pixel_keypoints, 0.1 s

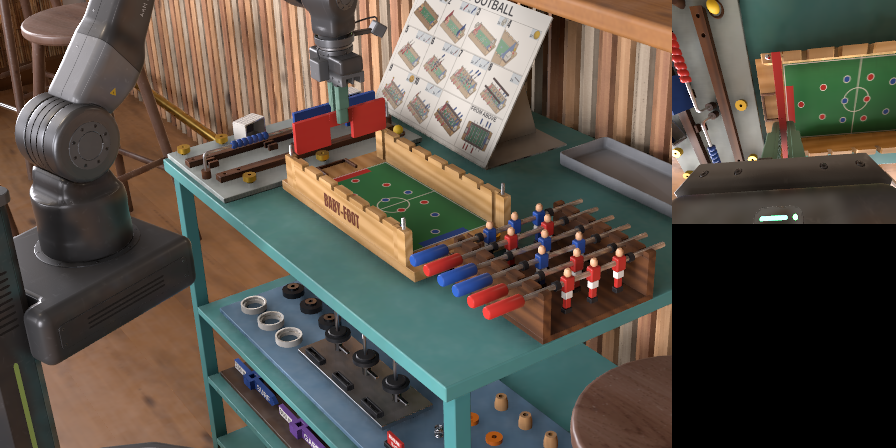R 7 -197 2021, 7 89 46, 51 36 -78, 8. Base. Camera 897, -7 -88 -46

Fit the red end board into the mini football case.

R498245500500336499506342502 B500500500
